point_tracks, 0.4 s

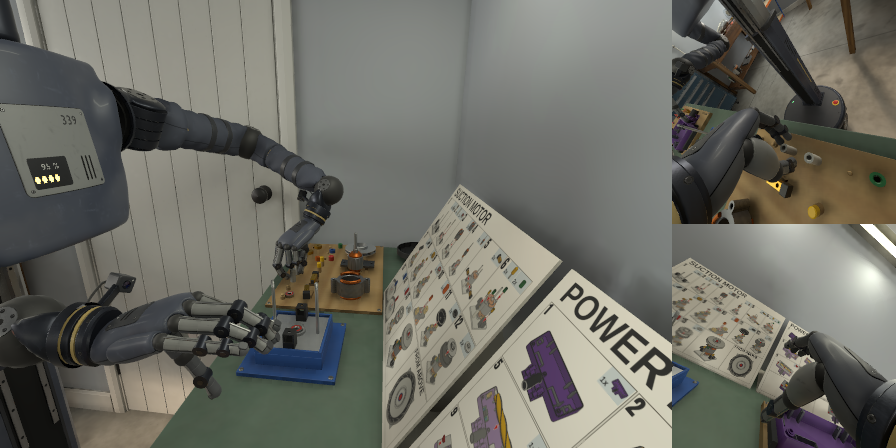R -108 151 369, 77 61 19, 63 -71 -32, 96, tips 15 -12 123, 21 106 124, 4 106 125, -13 107 122, -28 104 102. L -108 118 835, 1 96 28, 80 -17 57, 27, tips 15 -26 124, 24 -68 126, 7 -68 125, -10 -40 66, -21 -39 60. Base. Camera 372, -1 -96 -28
0: (142.5, 298.0, 0.346)
1: (211.2, 387.4, 0.387)
2: (267.6, 327.0, 0.350)
3: (0.015, -0.012, 0.123)
4: (0.021, 0.106, 0.124)
5: (0.004, 0.106, 0.125)
6: (-0.013, 0.107, 0.122)
7: (-0.028, 0.104, 0.102)
10: (289.8, 224.2, 0.802)
11: (300.1, 267.6, 0.849)
12: (283.8, 272.4, 0.822)
13: (0.015, -0.026, 0.124)
14: (0.024, -0.068, 0.126)
15: (0.007, -0.068, 0.125)
16: (-0.010, -0.040, 0.066)
17: (-0.021, -0.039, 0.060)
base: (0.000, 0.000, 0.000)

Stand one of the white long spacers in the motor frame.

0: (142.5, 298.0, 0.346)
1: (211.1, 387.5, 0.387)
2: (267.6, 327.1, 0.350)
10: (289.8, 224.1, 0.802)
11: (297.8, 268.2, 0.845)
12: (286.2, 271.7, 0.826)
13: (0.015, -0.033, 0.124)
14: (0.024, -0.058, 0.126)
15: (0.007, -0.061, 0.125)
17: (-0.021, -0.039, 0.059)
base: (0.000, 0.000, -0.001)
